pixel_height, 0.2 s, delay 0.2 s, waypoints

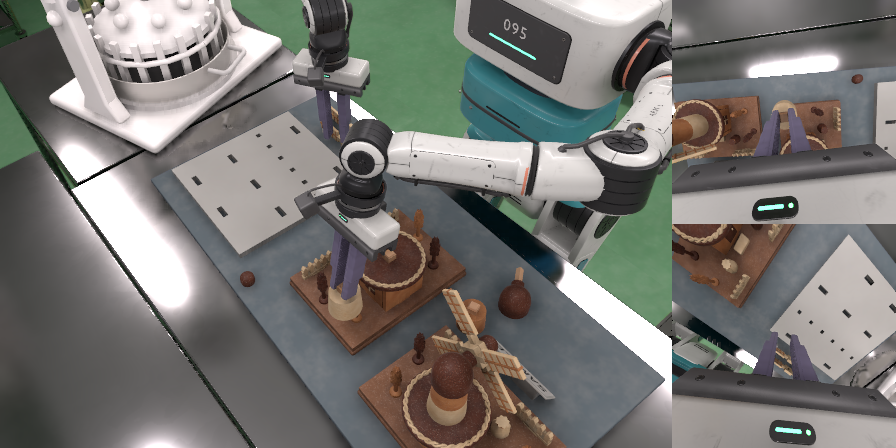R -47 816 912, 1 100 0, -92 1 39, 23. L -36 806 550, -17 98 -14, -64 0 77, 16. Base. Camera 997, -5 77 64, 100 6 0

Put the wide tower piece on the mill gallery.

R336132181500501501500 L375236214502495499496 B500500500
